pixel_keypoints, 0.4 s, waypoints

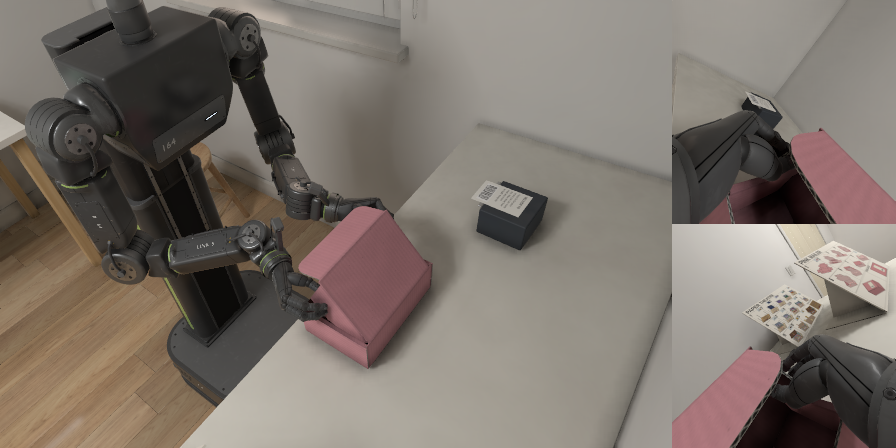R -23 143 906, 94 29 -17, -32 69 -64, 11, tips 13 28 104, 17 51 105, 1 52 106, -11 49 102, -23 46 91. L 107 9 1018, 59 65 -48, -81 47 -35, 0, tips 13 -32 104, 18 -42 106, 4 -43 105, -10 -43 102, -23 -40 91. Base. Camera 1665, -9 -70 -71

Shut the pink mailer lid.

R427584500492598507483630494t500491500i500509499m502509499r499513500l500516500 L515454500546511500554505500t504469483i497523487m500509495r501503498l500500500 B500500500
